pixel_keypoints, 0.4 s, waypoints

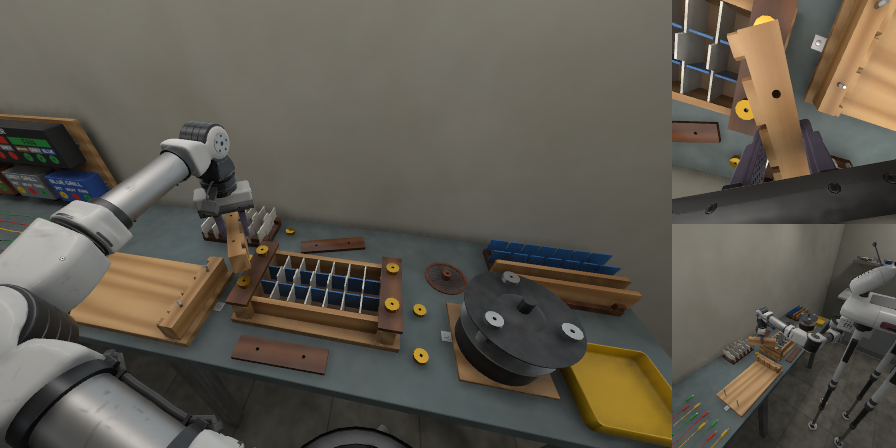R -240 20 610, 0 77 63, -93 23 -27, 36. Base. Camera 1409, 0 -78 -63

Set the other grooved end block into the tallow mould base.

R305459454341524448320525470 B500500500
